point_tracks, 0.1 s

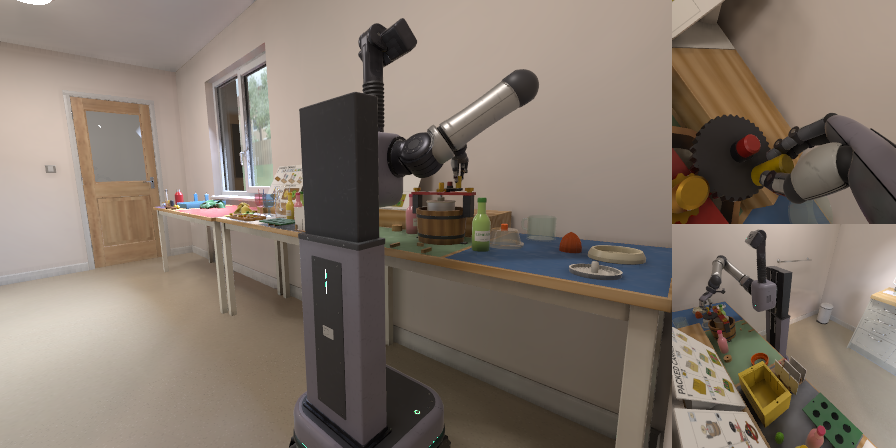R 465 -171 1219, 6 97 22, 61 -21 76, 12, tips 13 26 104, 20 48 105, 5 54 106, -9 36 47. Base. Camera 998, -3 -99 -15
0: (457.3, 146.1, 1.193)
1: (455.2, 178.8, 1.207)
2: (457.9, 177.9, 1.232)
3: (0.013, 0.026, 0.104)
4: (0.020, 0.048, 0.105)
5: (0.005, 0.054, 0.106)
6: (-0.009, 0.036, 0.047)
base: (0.000, 0.000, 0.000)

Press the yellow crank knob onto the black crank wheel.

0: (457.5, 145.6, 1.192)
1: (455.4, 178.3, 1.206)
2: (458.2, 177.4, 1.232)
3: (0.013, 0.025, 0.104)
4: (0.020, 0.050, 0.105)
5: (0.005, 0.055, 0.106)
6: (-0.009, 0.035, 0.047)
